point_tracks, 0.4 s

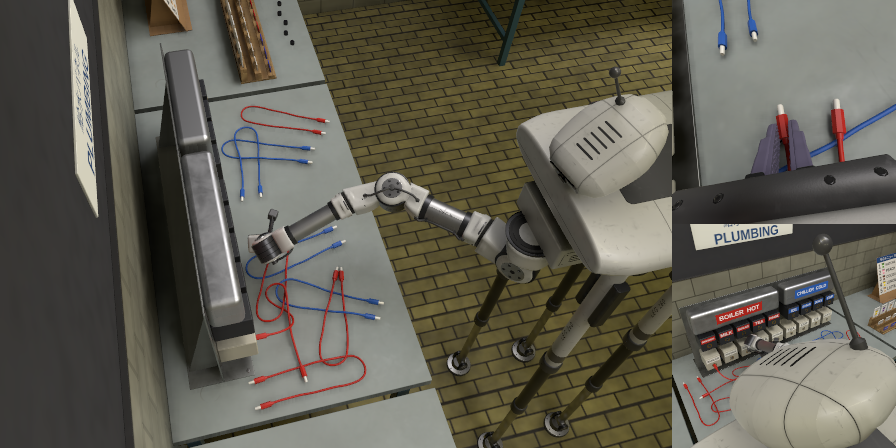R -198 43 1939, -7 -10 99, 100 -6 7, 12. Base. Camera 1640, 3 -57 -82
0: (267.1, 242.8, 1.820)
1: (262.8, 237.9, 1.938)
2: (273.7, 237.2, 1.940)
base: (0.000, 0.000, 0.000)

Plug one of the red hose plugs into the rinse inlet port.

0: (273.0, 233.0, 1.763)
1: (264.4, 229.6, 1.877)
2: (271.2, 228.0, 1.881)
